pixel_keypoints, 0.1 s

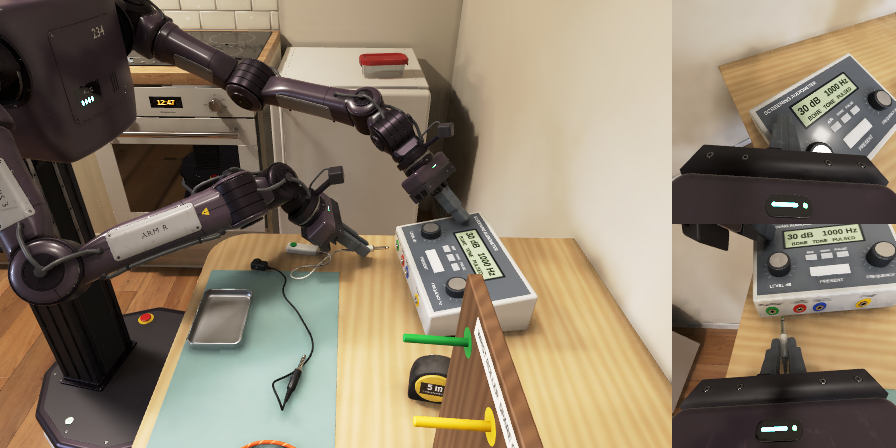R 48 43 907, 74 52 44, 11 55 -83, 11. L 238 -15 911, 64 77 -1, -57 46 -68, 0. Camera 581, 0 -83 -56

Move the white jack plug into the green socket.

R479481518525525512527535522 L583418503620496503625486507
